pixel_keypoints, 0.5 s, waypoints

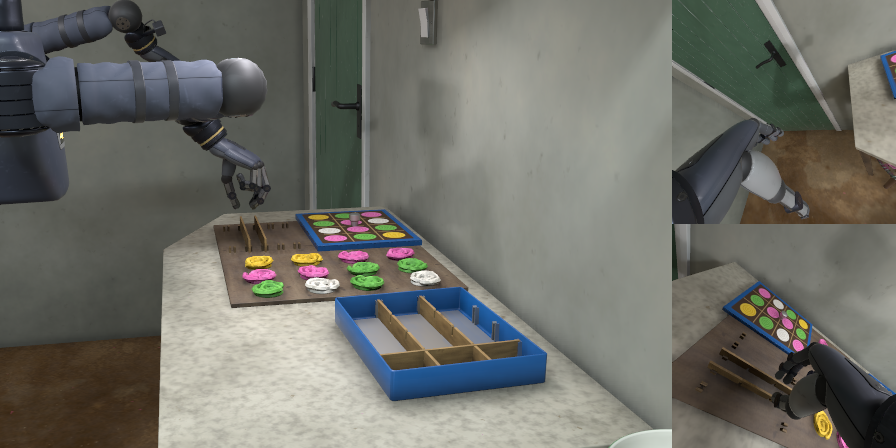R -185 -45 1610, 1 97 23, 99 -4 15, 18, tips 15 30 125, 24 63 125, 7 64 125, -10 40 66, -21 39 60. L -390 -293 1894, 0 97 24, -68 18 -71, 96, tips 15 12 123, 21 -106 124, 4 -106 125, -13 -107 122, -28 -104 102. Base. Camera 436, 0 -97 -24

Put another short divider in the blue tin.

R404389513394476512416475514t500500500i500500500r500500500l500500500 L334239500
